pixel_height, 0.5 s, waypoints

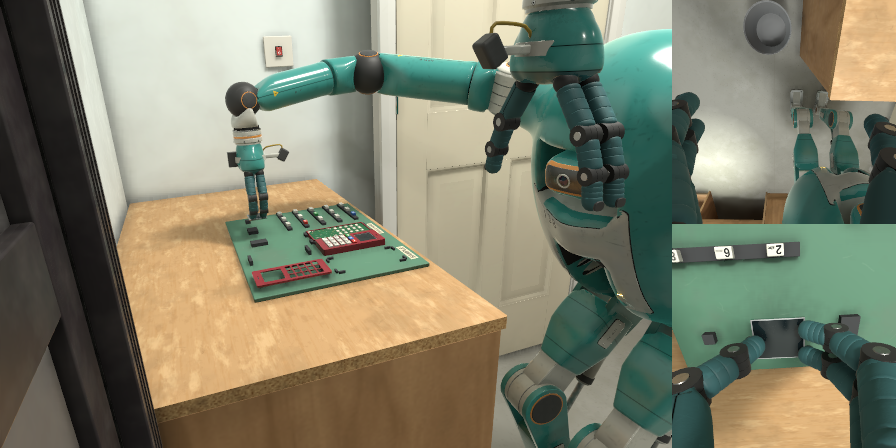R -190 292 938, 1 100 -3, 34 -3 -94, 26, tips 0 -24 144, 12 19 146, -12 19 146. L 197 112 434, 0 100 0, -31 0 95, 126, tips 0 75 145, 12 -74 147, -12 -74 147. Base. Camera 354, -2 33 94, 100 5 0

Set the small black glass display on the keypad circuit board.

R302210066500500499485t500504499i500497499m500496499 L540173243 B500500500
